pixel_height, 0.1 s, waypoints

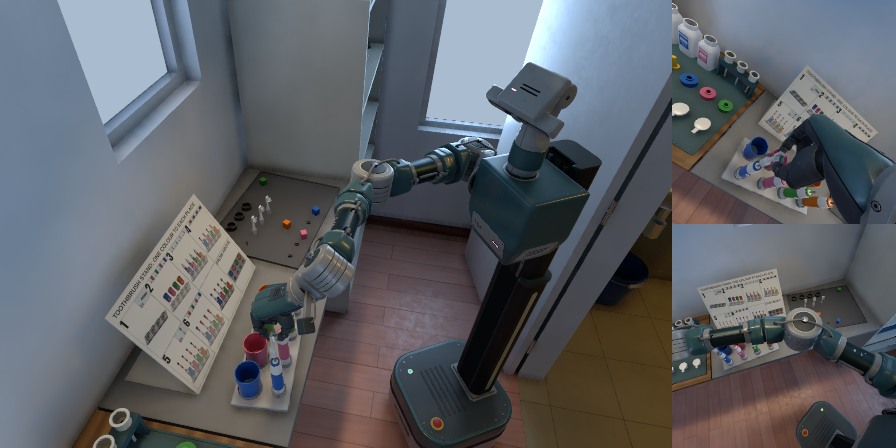R -108 752 505, -1 100 0, -99 -1 14, 4, tips 15 32 124, 16 58 125, 6 45 62, -11 43 56, -22 41 51. Base. Camera 1002, 2 66 75, 100 -2 0

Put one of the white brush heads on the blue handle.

R273334246500500500496t502512497i502488496m500500500r501500500l500500500 B501499500
